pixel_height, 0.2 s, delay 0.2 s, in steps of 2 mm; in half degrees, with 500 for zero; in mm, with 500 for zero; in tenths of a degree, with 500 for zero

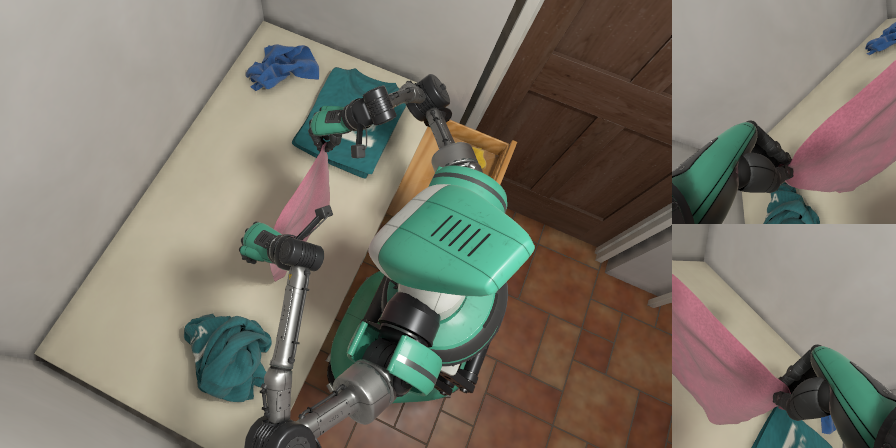R -12 1032 590, -5 100 0, -97 -5 24, 0, tips 16 40 124, 22 49 125, 3 48 126, -13 47 121, -27 49 109. L -136 1032 334, -6 100 1, 82 5 -56, 0, tips 14 -43 124, 22 -52 126, 4 -46 125, -12 -47 122, -28 -49 109. Base. Camera 2187, 2 93 35, 100 -2 0

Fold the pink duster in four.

R323146578t504537479i496477488m502488493r500500500l500500500 L266247578t506464479i497524488m501509495r500499500l500500500 B500500500
